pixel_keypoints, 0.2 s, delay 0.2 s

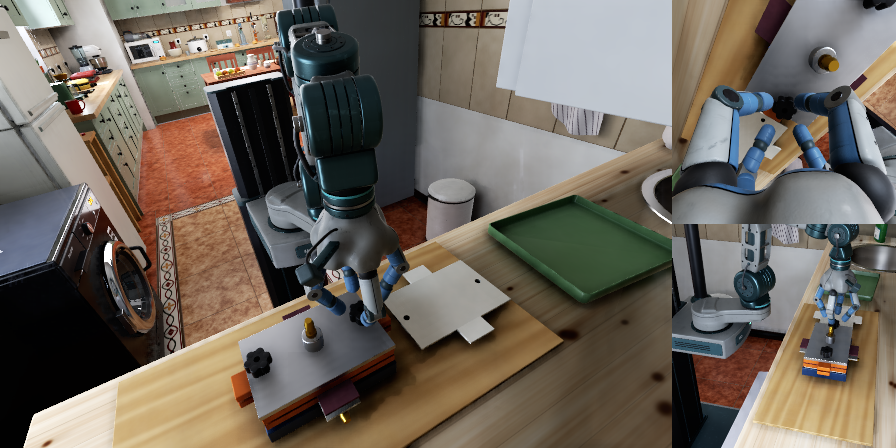R 34 107 463, 11 81 58, -28 -53 80, 43, tips 0 -32 158, 31 0 158, 0 31 158, -31 0 158. Base. Camera 484, -11 -81 -58

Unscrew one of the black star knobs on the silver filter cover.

R516527527529644528516601518t500500500i500500500m500500500r500500500 B500500500
